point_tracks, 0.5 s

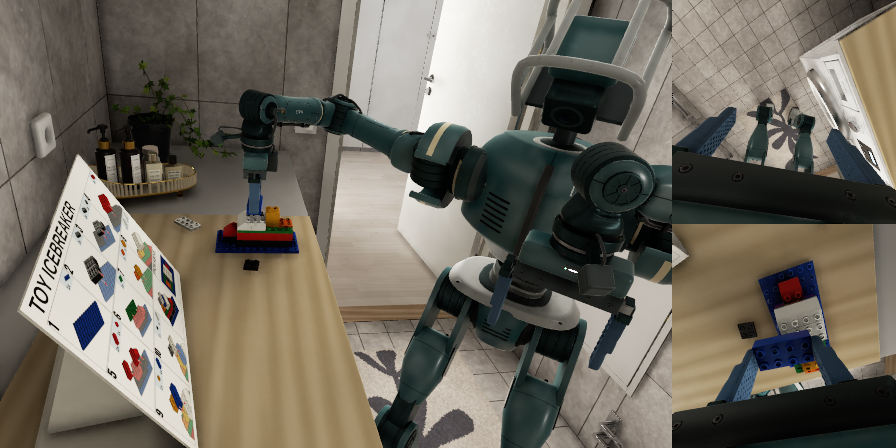R -180 -52 991, -11 88 45, -10 -46 88, 62. L 256 136 549, -12 88 45, -84 -33 43, 110. Base. Camera 562, 12 -88 -45
0: (255.9, 148.1, 0.937)
1: (252.9, 207.8, 0.955)
2: (255.2, 192.3, 1.028)
10: (578.0, 250.4, 0.495)
11: (490.4, 311.5, 0.577)
12: (600.2, 358.2, 0.521)
base: (0.000, 0.000, 0.000)

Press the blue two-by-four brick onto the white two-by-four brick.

0: (257.0, 154.5, 0.973)
1: (255.8, 211.2, 0.996)
2: (255.0, 197.3, 1.060)
10: (578.0, 250.4, 0.495)
11: (490.4, 311.6, 0.577)
12: (600.2, 358.2, 0.521)
